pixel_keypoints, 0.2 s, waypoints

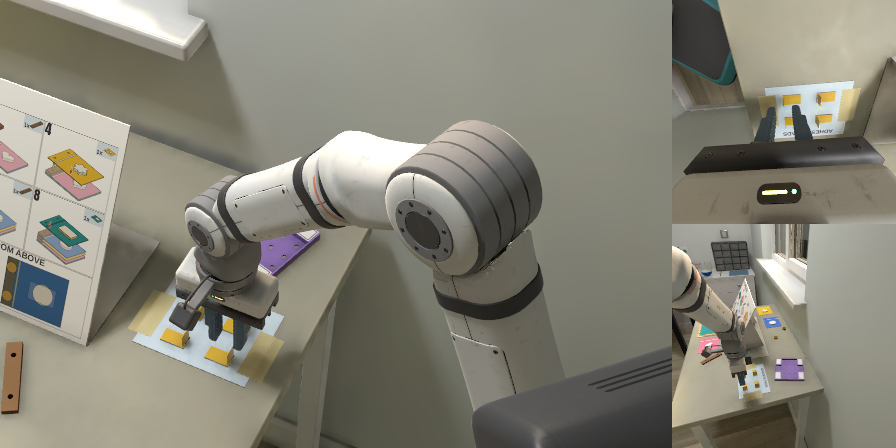R -132 135 1294, -7 64 77, -92 -34 20, 22. Camera 1933, 7 -64 -76

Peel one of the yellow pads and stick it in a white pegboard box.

R391587509407681508376662508
